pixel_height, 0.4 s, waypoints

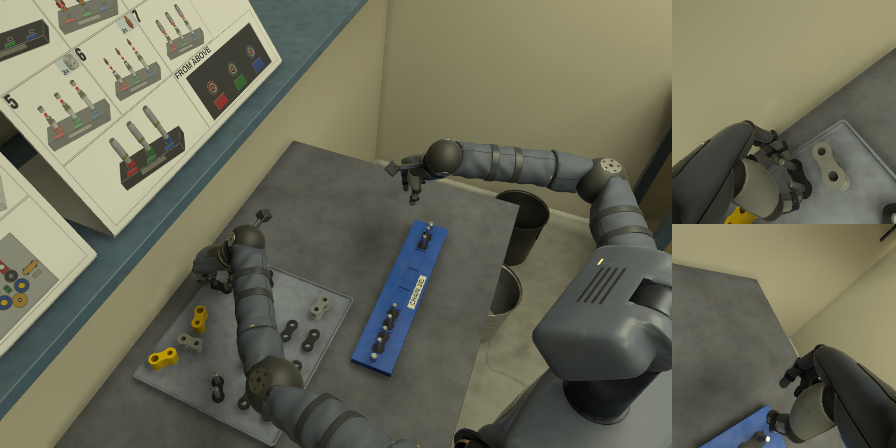R 183 893 924, 0 100 0, -23 0 97, 18, tips 15 24 125, 16 70 126, 6 44 74, -10 40 66, -21 39 59. L -262 1012 759, -1 100 0, 91 1 -41, 37, tips 15 -21 124, 24 -72 126, 6 -73 126, -10 -40 66, -21 -39 60. Base. Camera 1056, 1 74 68, 100 -1 0

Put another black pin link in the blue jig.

R409192163500500500499t500500500i500500500m500500500r500500500l501500499 L219276047500500500482t500494499i500505499m500504499r500500497l500500497 B500500500
